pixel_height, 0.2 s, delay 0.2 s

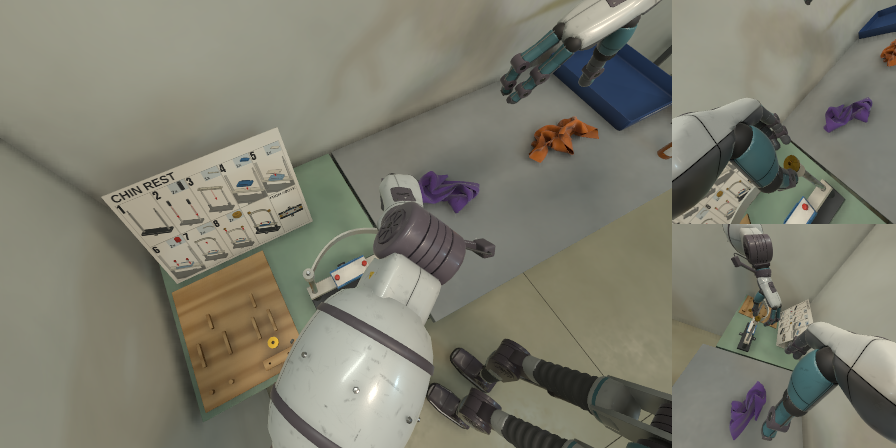R 376 402 446, 0 100 0, -98 0 -22, 119, tips 21 -14 152, 30 130 154, 6 130 155. L 107 562 259, -1 100 8, 5 8 -100, 47, tips 22 -21 154, 34 -88 154, 9 -89 154. Base. Camera 837, -2 91 40, 100 2 0

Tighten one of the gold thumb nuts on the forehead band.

R550084435t500500500i500500500m500500500 L390206275500500500490t499489499i500500501m500500501 B500500500
